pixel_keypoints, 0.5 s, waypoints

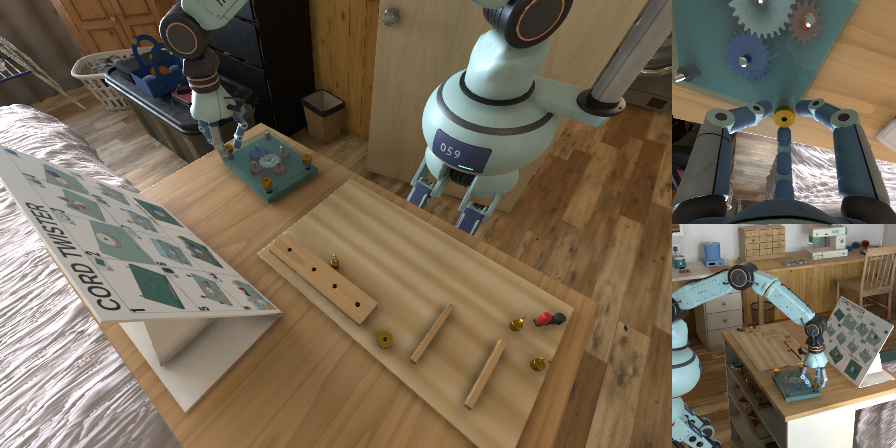R -267 -189 738, 1 63 78, -80 47 -37, 32, tips 0 -24 147, 20 12 147, -21 12 147. Base. Camera 1306, -2 -63 -78

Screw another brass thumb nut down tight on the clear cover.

R375314500391376505391392494i500500500m500500500
